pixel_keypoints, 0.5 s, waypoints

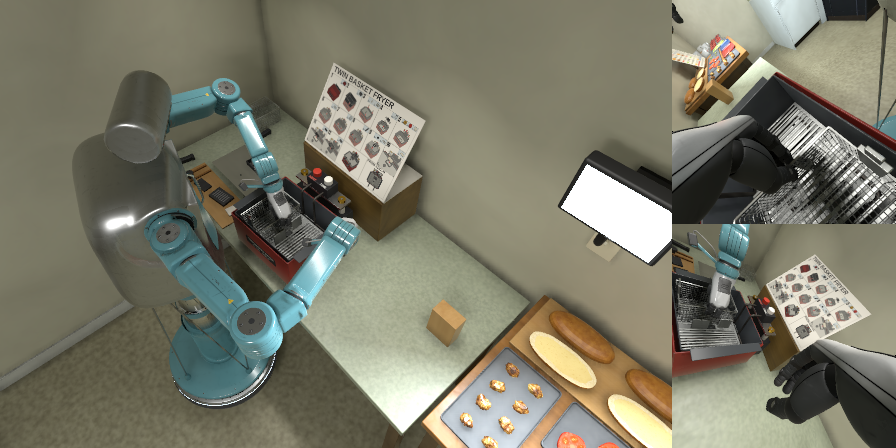R 24 65 1233, 1 62 78, 23 -76 60, 18, tips 16 30 125, 22 63 125, 4 63 125. L -195 -8 1541, -14 49 86, -64 -71 30, 0, tips 15 -39 124, 21 -52 124, 5 -51 125. Base. Camera 2139, -1 -62 -78

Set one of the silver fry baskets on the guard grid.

R508493500506544498509524502t500499500i500500500m500500500 L443463499440489499445498496t500507500i500492500m499490500 B500500500
